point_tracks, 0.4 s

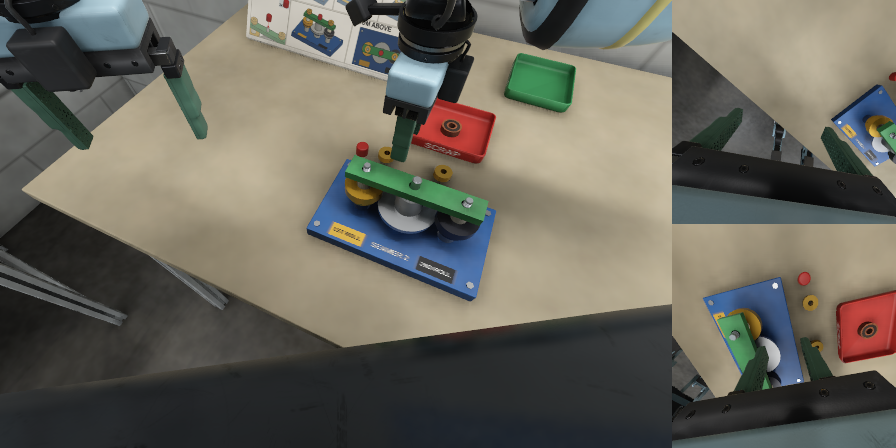R 94 -115 404, 1 51 86, 42 -78 46, 46. L -205 -98 316, 0 50 86, 99 -11 6, 110. Camera 409, 0 -50 -86
0: (428.5, 45.6, 0.301)
1: (397.5, 153.4, 0.389)
2: (413.2, 121.2, 0.419)
10: (42.3, -3.6, 0.212)
11: (201.9, 123.1, 0.320)
12: (73.0, 134.3, 0.312)

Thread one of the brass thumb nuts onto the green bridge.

0: (404.2, 67.9, 0.387)
1: (383.1, 151.9, 0.475)
2: (397.1, 125.1, 0.505)
10: (41.8, -3.8, 0.212)
11: (201.7, 123.1, 0.320)
12: (72.8, 134.2, 0.312)
